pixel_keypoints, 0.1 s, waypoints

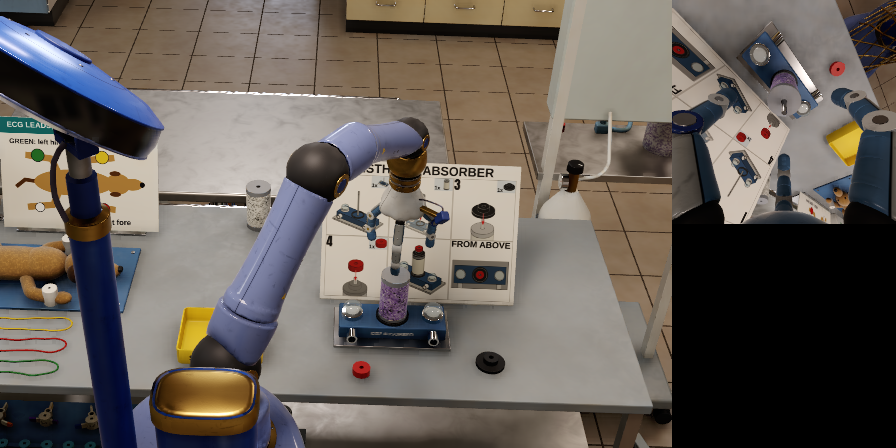R 124 47 1931, -3 81 59, -93 18 -31, 115, tips 0 -66 147, 57 33 146, -57 33 147. Base. Camera 1391, 3 -81 -59

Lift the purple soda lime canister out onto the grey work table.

R565460501593525502527545500t500500499i500500500m499500500 B501500500
